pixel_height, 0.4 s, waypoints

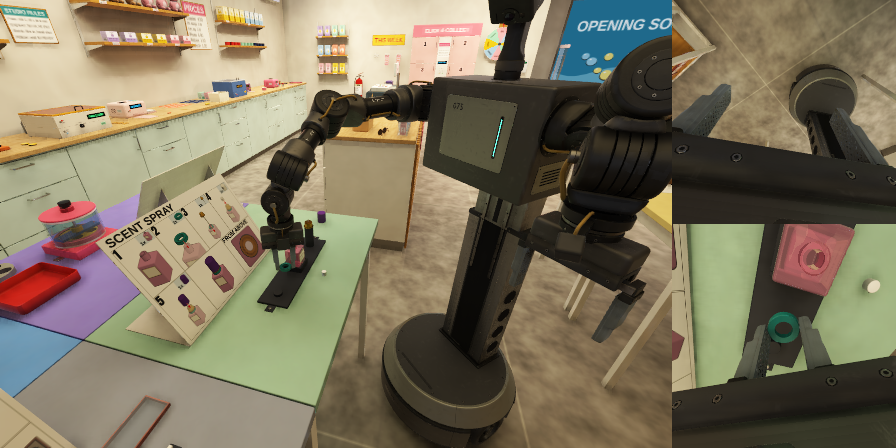R -151 524 695, -1 100 0, 97 1 23, 33. L 313 318 325, 0 100 0, -45 0 89, 110. Base. Camera 592, -1 49 87, 100 1 0

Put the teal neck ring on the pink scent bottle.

R287229148500462500490 L555301275500500500500 B500500500
